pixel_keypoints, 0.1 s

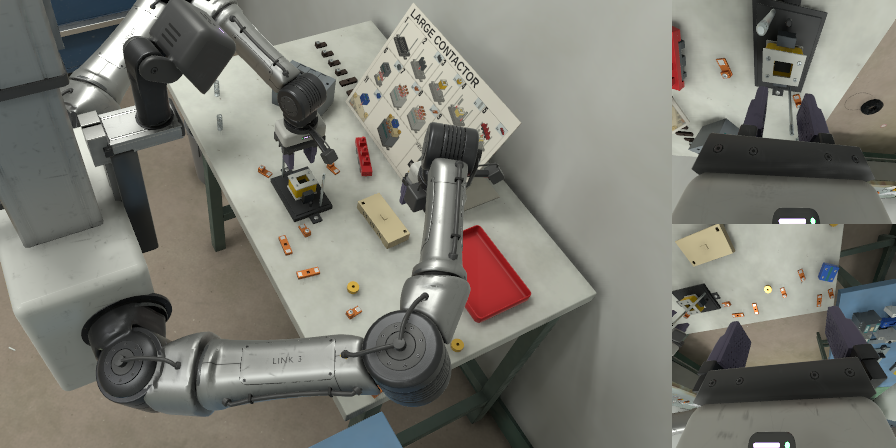R 153 -10 1122, -9 58 81, 45 75 -49, 94. L -80 -145 1424, -8 59 81, -89 32 -32, 38. Base. Camera 1188, 9 -58 -81

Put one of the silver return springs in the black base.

R604422500 L455312489444378491463371488
